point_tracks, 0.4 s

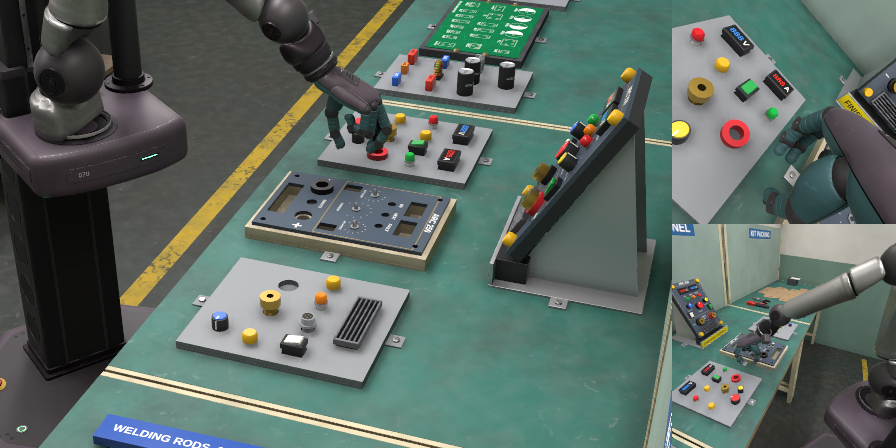R 31 -131 1796, -2 86 51, 99 7 -8, 34, tips 15 23 124, 24 72 125, 6 72 125, -10 40 66, -21 39 59. Base. Camera 870, 0 -86 -51
0: (356.6, 71.4, 1.736)
1: (337.6, 140.0, 1.798)
2: (371.0, 142.1, 1.794)
3: (0.015, 0.023, 0.124)
4: (0.024, 0.072, 0.125)
5: (0.006, 0.072, 0.125)
6: (-0.010, 0.040, 0.066)
7: (-0.021, 0.039, 0.059)
base: (0.000, 0.000, 0.000)

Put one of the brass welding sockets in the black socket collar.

0: (384.1, 49.2, 1.814)
1: (365.7, 118.2, 1.869)
2: (398.6, 114.8, 1.881)
3: (0.015, 0.021, 0.124)
5: (0.006, 0.073, 0.125)
6: (-0.010, 0.040, 0.067)
7: (-0.021, 0.039, 0.060)
